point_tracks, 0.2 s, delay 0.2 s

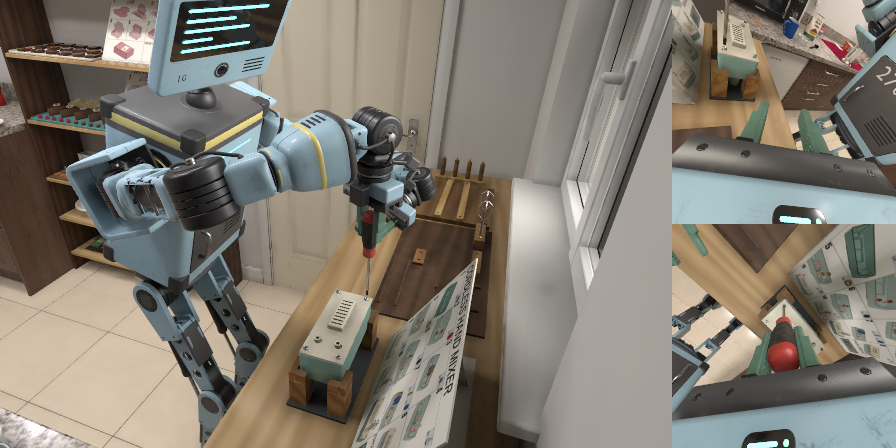R 67 17 885, -1 86 51, 66 38 -64, 29. L 77 21 1121, -71 60 -36, -70 -56 45, 42. Base. Camera 760, 2 -87 -50
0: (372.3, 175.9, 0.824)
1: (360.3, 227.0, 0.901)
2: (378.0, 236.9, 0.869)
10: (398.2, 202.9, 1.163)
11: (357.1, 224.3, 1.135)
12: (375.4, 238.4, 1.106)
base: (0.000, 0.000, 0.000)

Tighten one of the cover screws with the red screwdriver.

0: (373.1, 176.3, 0.825)
1: (364.2, 232.5, 0.885)
2: (374.6, 232.3, 0.886)
10: (398.1, 203.2, 1.164)
11: (357.0, 224.5, 1.135)
12: (375.3, 238.7, 1.107)
